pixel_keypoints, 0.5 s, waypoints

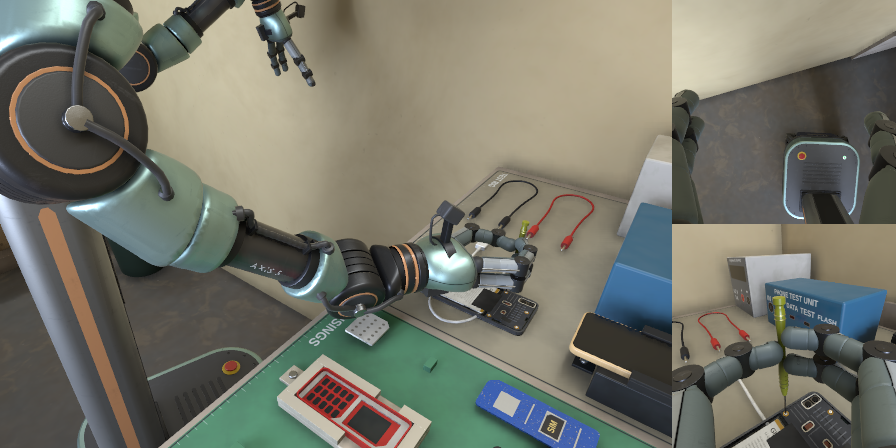R 237 31 573, 95 -14 27, 30 48 -82, 0, tips 0 -10 130, 12 6 131, -12 7 131. L -99 -358 1064, 31 69 65, 54 43 -72, 126, tips 0 75 145, 12 -74 147, -12 -74 147. Base. Camera 398, 0 -86 -51

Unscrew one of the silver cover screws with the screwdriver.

R630593428674531500689540507t500516490i500482485m500481483 L438201500473284500444266500 B500500500
